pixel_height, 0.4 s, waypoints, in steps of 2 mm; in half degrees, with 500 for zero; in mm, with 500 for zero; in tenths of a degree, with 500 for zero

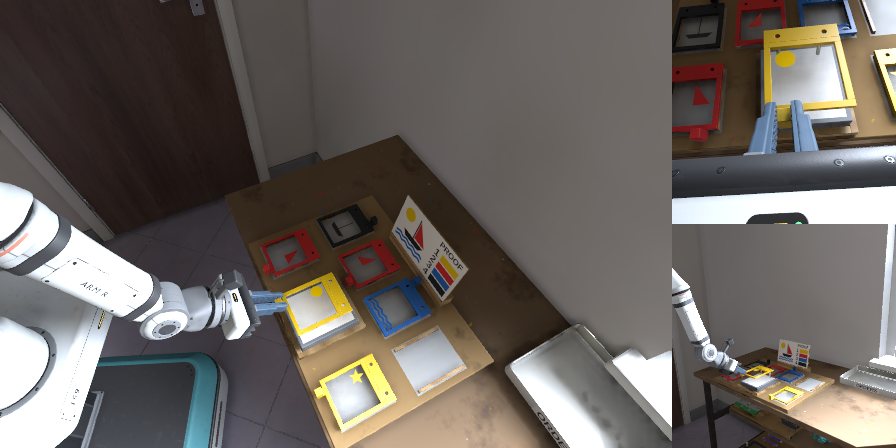R -118 679 305, 70 63 34, 44 0 -90, 13. Base. Camera 1548, 0 81 59, 100 0 0

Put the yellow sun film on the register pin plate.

R271300432500499501488 B500500500
